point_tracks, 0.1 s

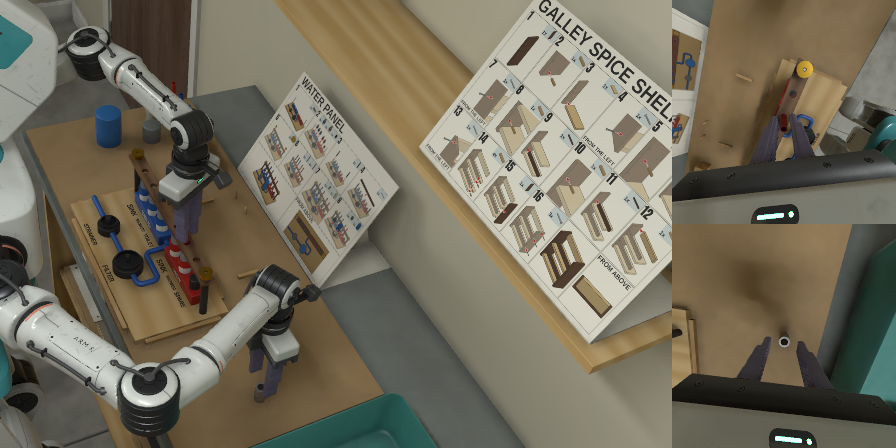R -137 287 1655, -15 71 69, 49 66 -57, 48. L -296 14 1764, -15 70 70, -51 55 -66, 22. Base. Camera 1452, 15 -70 -69
0: (268.2, 337.2, 1.573)
1: (253.8, 363.2, 1.675)
2: (270.0, 391.1, 1.636)
10: (188.2, 185.8, 1.681)
11: (179.6, 235.8, 1.750)
12: (192.5, 224.2, 1.778)
base: (0.000, 0.000, 0.000)

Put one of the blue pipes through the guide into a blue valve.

10: (189.0, 175.6, 1.667)
11: (180.3, 226.5, 1.736)
12: (193.2, 214.9, 1.764)
